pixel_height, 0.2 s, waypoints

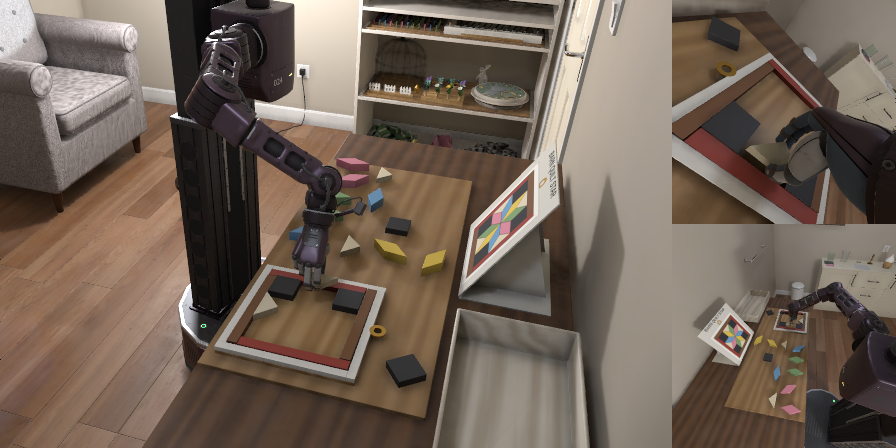R -11 760 980, 4 99 14, -27 14 -95, 29, tips 13 17 105, 20 58 105, 5 60 105, -8 35 51, -18 34 46. Base. Camera 824, 2 54 84, 100 -3 0

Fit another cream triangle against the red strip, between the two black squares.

R317278063500500500485t501506499i499496499m500498500r500499501l500500500 B500500500
